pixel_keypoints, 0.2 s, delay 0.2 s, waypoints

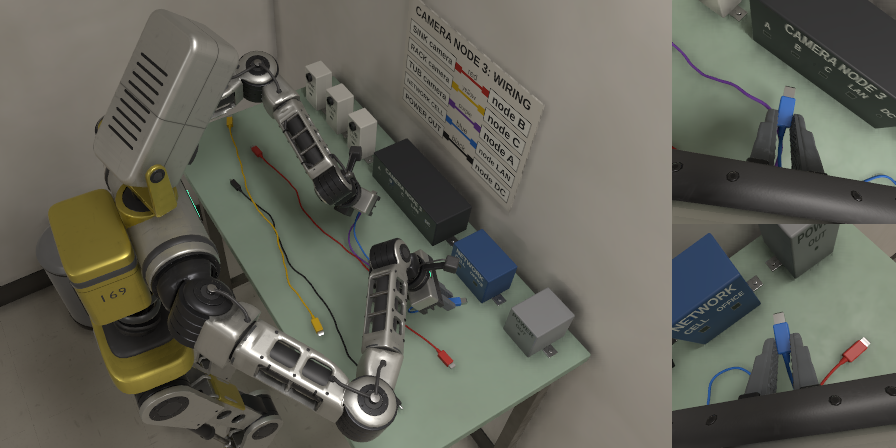R 225 154 1338, 61 44 66, 11 78 -62, 15. L 66 -53 1502, 35 11 93, 82 44 -36, 15. Base. Camera 1222, 1 -63 -78

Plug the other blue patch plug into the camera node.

R568566519593583523598594531 L514466500541489494535480493 B500500500
